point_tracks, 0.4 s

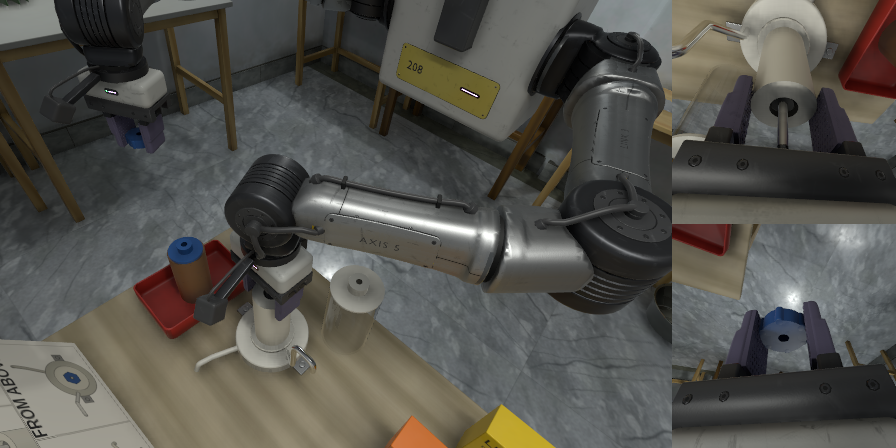R -298 -132 567, -12 68 72, -97 -23 6, 35. L -88 93 512, -12 68 73, -74 -55 39, 53. Camera 581, 12 -68 -72
0: (115.3, 57.0, 0.480)
1: (156.5, 139.9, 0.566)
2: (122.6, 132.1, 0.569)
10: (269.9, 233.2, 0.425)
11: (253.2, 274.6, 0.526)
12: (289.0, 307.8, 0.497)

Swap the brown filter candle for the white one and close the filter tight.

0: (115.2, 56.9, 0.480)
1: (145.6, 137.4, 0.567)
2: (133.2, 134.5, 0.568)
10: (270.1, 233.7, 0.425)
11: (249.5, 271.6, 0.530)
12: (293.2, 312.1, 0.495)
